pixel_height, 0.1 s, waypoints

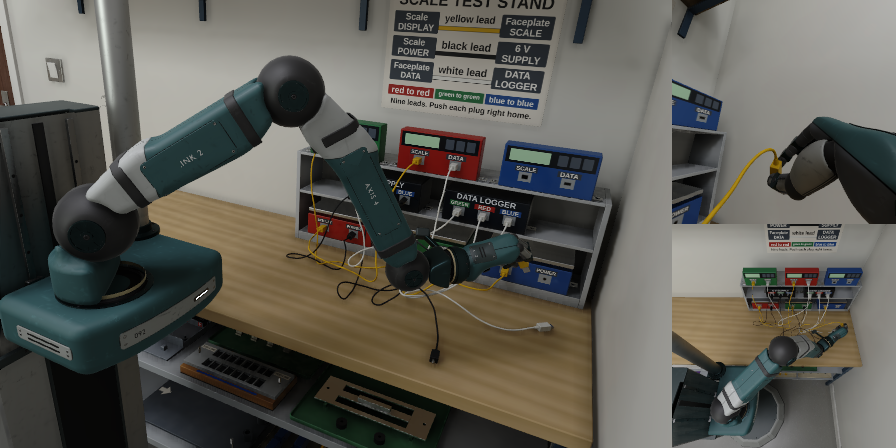R 368 384 827, 75 43 50, 64 -67 -38, 5, tips 15 32 124, 16 58 125, 6 45 63. Base. Camera 584, 2 37 93, 100 -5 0

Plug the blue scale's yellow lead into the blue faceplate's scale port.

R522234237554490492495t503516495i502487495m500500501
